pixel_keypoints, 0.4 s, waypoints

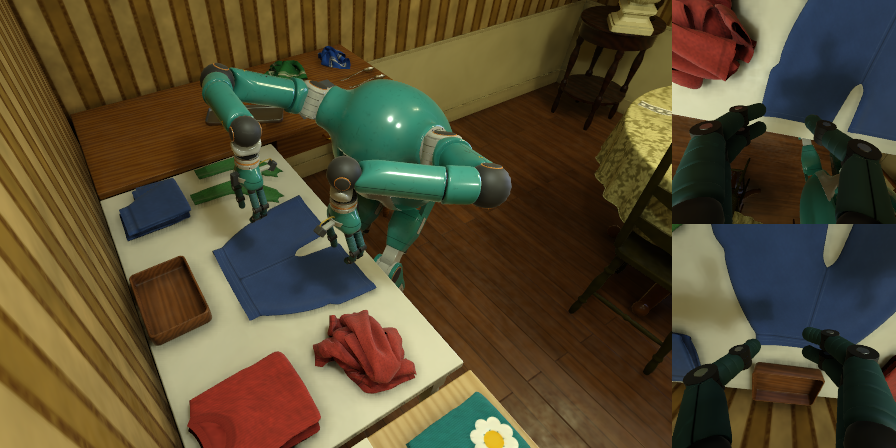R -228 -36 1159, -9 75 66, 68 52 -51, 46, tips 0 -35 146, 12 28 147, -12 28 147. L 17 62 1061, 0 70 71, -66 -53 53, 43, tips 0 32 146, 12 -28 147, -12 -28 147. Base. Camera 958, -1 -71 -71

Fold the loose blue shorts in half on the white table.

R418510447409554445420576444t500506500i500499500m500499500 L522503542514543539527564540t500496500i500499500m500499500 B500500500
